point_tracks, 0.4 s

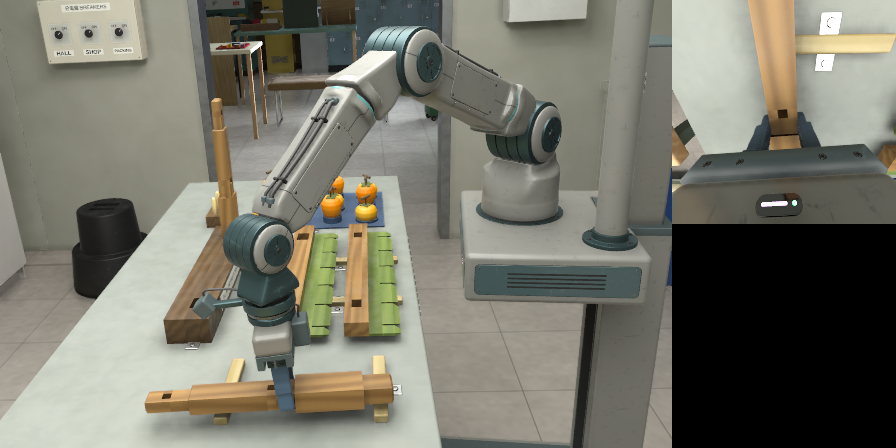R -68 232 918, 13 92 36, -4 -36 93, 35. Base. Camera 581, -5 -93 -36
0: (271.3, 314.8, 0.875)
1: (284.9, 402.7, 0.893)
2: (286.2, 379.2, 0.944)
base: (0.000, 0.000, 0.000)

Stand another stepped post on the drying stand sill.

0: (276.7, 252.5, 0.917)
1: (275.2, 335.1, 0.941)
2: (275.9, 329.1, 0.960)
